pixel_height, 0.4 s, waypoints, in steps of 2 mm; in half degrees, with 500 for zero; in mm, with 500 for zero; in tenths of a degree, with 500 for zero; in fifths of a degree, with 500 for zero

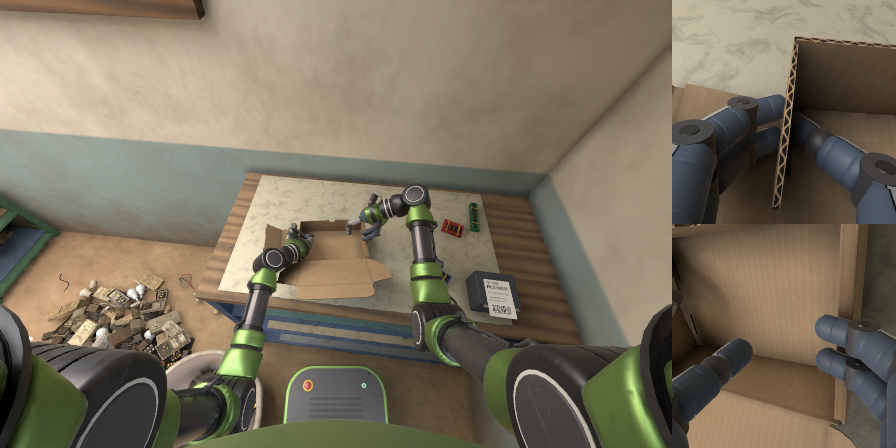R 73 751 466, -42 91 -1, 91 42 4, 39, tips 0 -29 145, 12 28 147, -12 28 146. L -131 822 504, -3 61 79, 100 0 3, 0, tips 0 7 144, 12 -6 146, -12 -7 147. Base. Head 0 56. Camera 1719, 0 83 56, 100 0 0

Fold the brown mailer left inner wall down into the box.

R356236472499500501501t500500500i500501500m500501500 L300236443499501500500t500477486i500521489m500521488 B500500500 E501500
